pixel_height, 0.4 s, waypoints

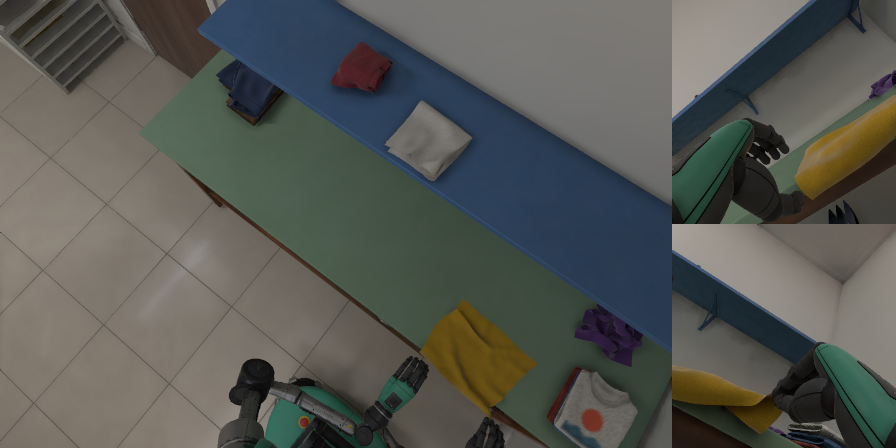R 414 1184 -239, 48 14 87, 6 -99 12, 0, tips 13 42 124, 20 48 125, 4 48 125, -13 47 121, -28 49 109. L 229 1184 -106, 54 59 60, -39 81 -44, 50, tips 15 -15 124, 21 -80 125, 4 -80 125, -13 -80 121, -27 -83 109. Base. Camera 1219, 0 96 27, 100 0 0

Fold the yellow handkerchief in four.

R486420032t504518493i500489495m500496497r500500500l500500500 L419369044477499520501t500500500i500500500m500500500r500500500l500500500 B500500500
